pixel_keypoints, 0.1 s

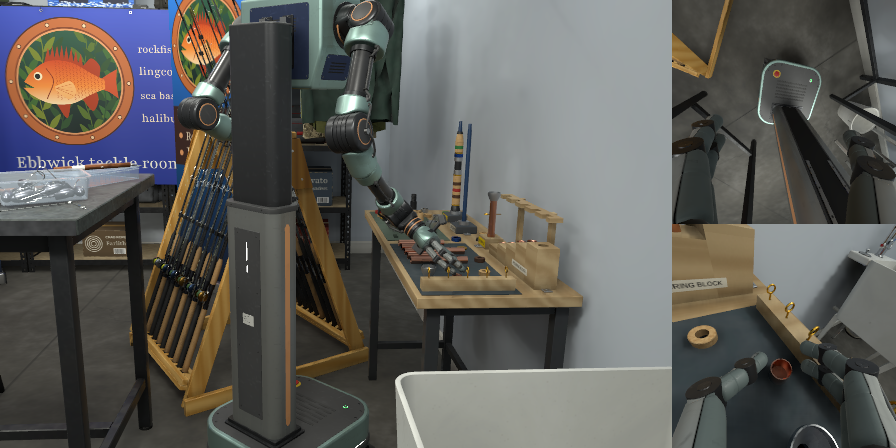R 325 116 1553, 64 64 -43, -49 -10 -87, 36, tips 0 -27 145, 12 25 146, -12 26 147. L -198 -65 1985, 8 100 2, 85 -6 -53, 126, tips 0 75 145, 12 -74 147, -12 -74 147. Base. Camera 496, 1 -97 -22

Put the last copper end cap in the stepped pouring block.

R588526502621569500616568504t500500500i500500500m500500500 L439418500 B500500500
